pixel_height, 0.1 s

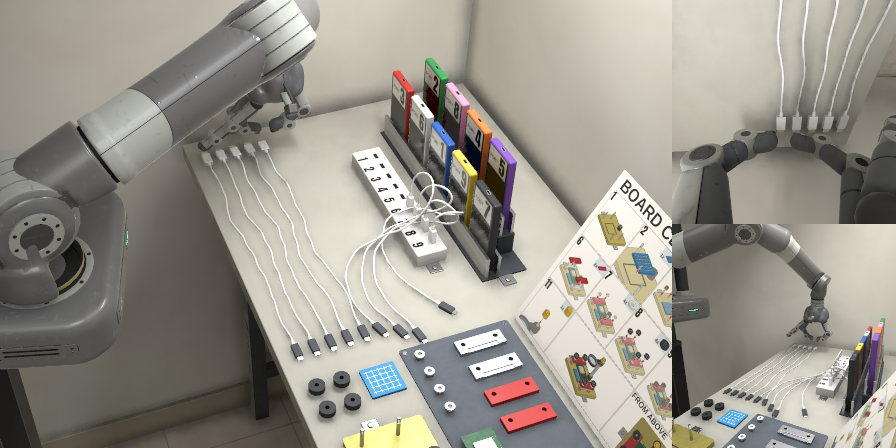R -127 1196 1591, -16 98 13, -93 -10 -35, 14, tips 0 -20 158, 30 125 157, 0 18 160, -30 125 157. Base. Camera 1251, 0 67 74, 100 -1 0

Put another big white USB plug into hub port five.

R264130052500500500499t500500500i500500500m500500500r500500500 B500500500
